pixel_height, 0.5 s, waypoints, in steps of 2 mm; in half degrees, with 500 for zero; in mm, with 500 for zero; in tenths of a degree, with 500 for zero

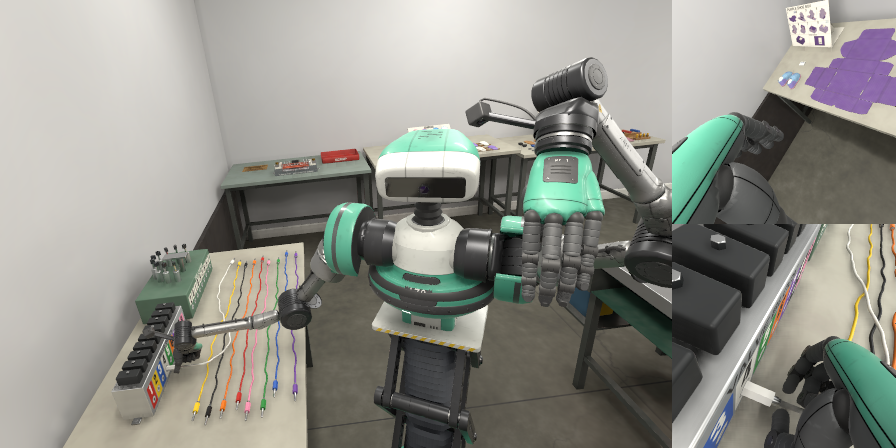R -595 915 1007, -32 94 -15, -8 13 99, 8, tips 18 31 106, 18 63 108, 7 44 74, -10 40 66, -22 40 59. L 222 266 427, 0 100 0, 42 0 91, 96, tips 15 12 123, 21 -106 124, 4 -106 125, -13 -107 122, -28 -104 102. Base. Camera 1766, -4 40 91, 100 9 0

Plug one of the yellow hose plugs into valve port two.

R179358452502460503501t500500500i500500499m500500499r500500500l500500500 L535265750 B500500500
